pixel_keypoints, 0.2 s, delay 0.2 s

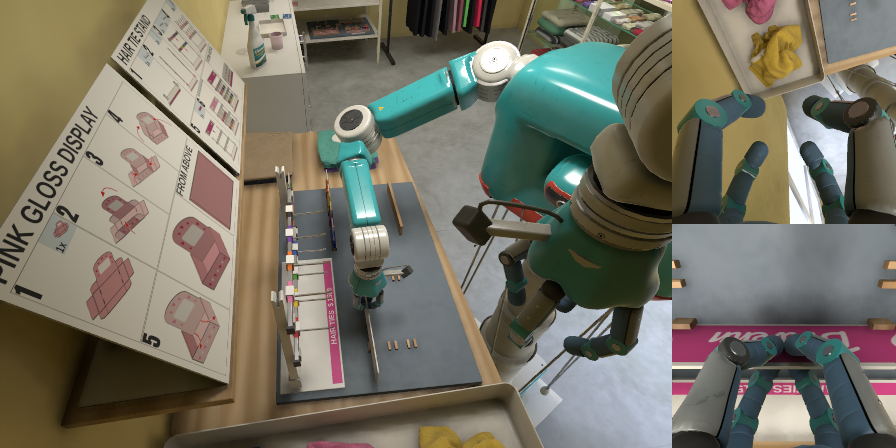R 73 186 915, 3 69 72, -64 57 -52, 8, tips 0 -10 124, 10 0 124, 0 11 124, -11 0 124. L 188 84 341, 3 69 72, -57 -59 58, 42, tips 0 28 123, 28 0 123, 0 -28 123, -28 0 123. Base. Camera 861, -3 -69 -72

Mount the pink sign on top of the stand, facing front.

R531569500531610498527618502t500521487i470500478m500471480r529500479 L773500500680604496738675504i501500500m500499500r499500500 B500500500
